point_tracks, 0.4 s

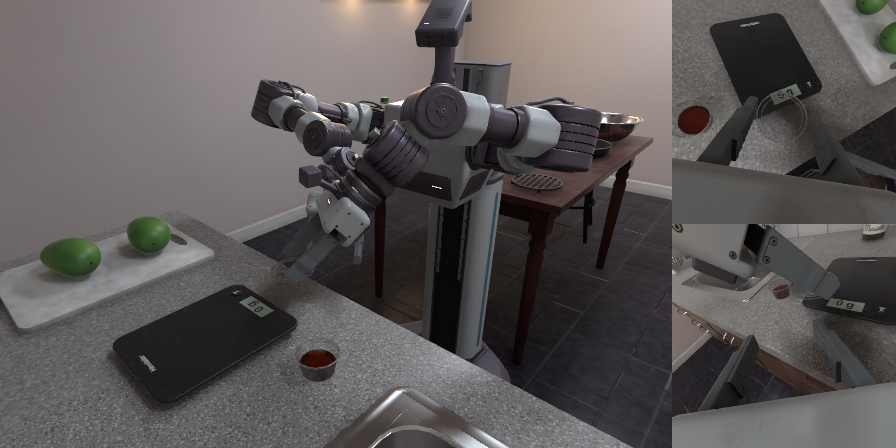R -6 55 742, -8 72 -68, -99 -2 10, 72. L -69 62 671, -68 71 20, -15 -40 91, 65. Camera 419, -3 -91 -41
0: (337.3, 205.9, 0.824)
1: (359.1, 256.7, 0.737)
2: (304.5, 255.2, 0.747)
10: (343.4, 207.2, 0.647)
11: (288.1, 251.1, 0.710)
12: (291.1, 278.3, 0.633)

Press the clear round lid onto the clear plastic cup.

0: (331.8, 229.0, 0.742)
1: (355.7, 288.8, 0.655)
2: (294.4, 286.9, 0.664)
10: (368.7, 233.7, 0.558)
11: (303.8, 281.4, 0.620)
12: (307.0, 314.0, 0.550)
